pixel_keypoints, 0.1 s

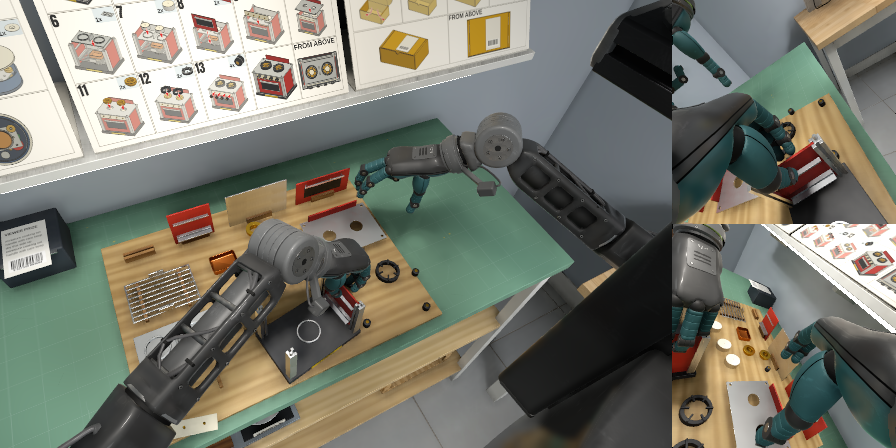R 94 -48 814, -34 56 75, -93 -33 -18, 88, tips 15 -6 124, 23 95 126, 6 99 125, -10 40 66. L 16 113 774, -4 59 81, -81 45 -36, 15, tips 15 -32 124, 24 -62 125, 7 -62 125, -10 -40 66. Base. Camera 798, 9 -61 -79

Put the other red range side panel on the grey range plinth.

R553396507546476498504448511t500512500i501490500m500489500r500500500 L502533460490598465508579469t500500500i500501500m500500500r500500500 B500500500
